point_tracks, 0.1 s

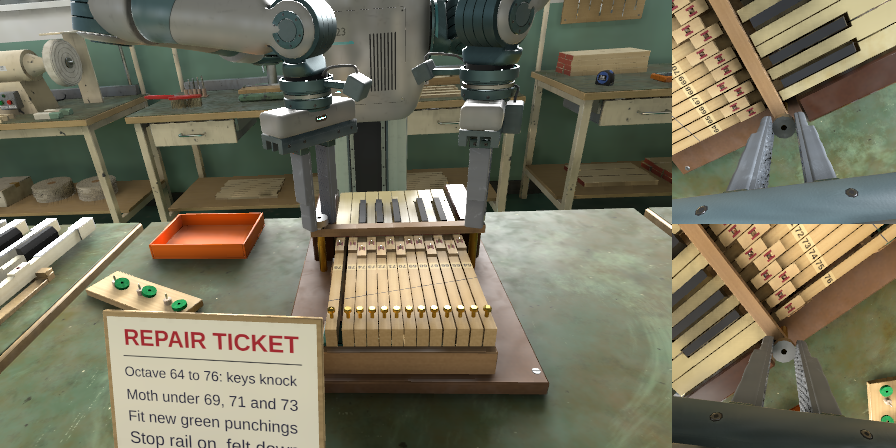R -25 -9 637, 7 89 45, -75 34 -57, 26. L 202 -15 616, 6 89 45, 38 -44 81, 26. Camera 372, -7 -89 -45
0: (310.9, 138.0, 0.583)
1: (329.7, 211.7, 0.650)
2: (306.1, 222.0, 0.624)
10: (482.4, 130.5, 0.562)
11: (476.6, 206.0, 0.635)
12: (473.0, 219.3, 0.598)

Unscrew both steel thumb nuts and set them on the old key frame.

0: (310.8, 138.2, 0.582)
1: (322.8, 214.4, 0.643)
2: (313.5, 219.3, 0.630)
10: (482.6, 129.9, 0.562)
11: (472.2, 209.0, 0.625)
12: (477.8, 215.0, 0.607)
